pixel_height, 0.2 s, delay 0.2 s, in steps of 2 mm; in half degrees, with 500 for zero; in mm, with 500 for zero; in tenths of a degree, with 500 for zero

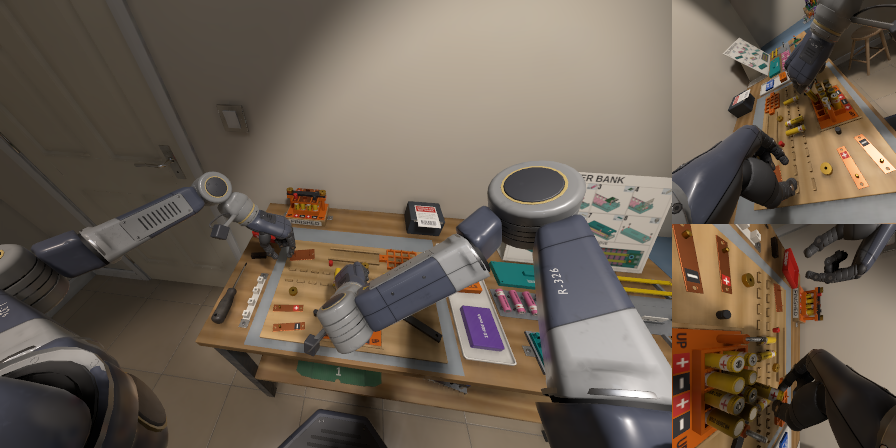R 72 515 292, 58 77 26, -47 5 88, 5, tips 15 32 124, 16 59 125, 7 45 63, -10 43 56, -22 42 51. L -146 482 383, 2 100 -8, -99 1 -16, 10, tips 15 -29 124, 15 -65 126, 6 -43 74, -10 -40 66, -22 -39 59. Base. Camera 1457, 0 69 72, 100 0 0

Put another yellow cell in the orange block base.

R363291467503500497495t502516495i502485494m500500501r500500500l501499501 L304255478484513495501t500499500i500501500m500500500r500500500l501500499 B500500500
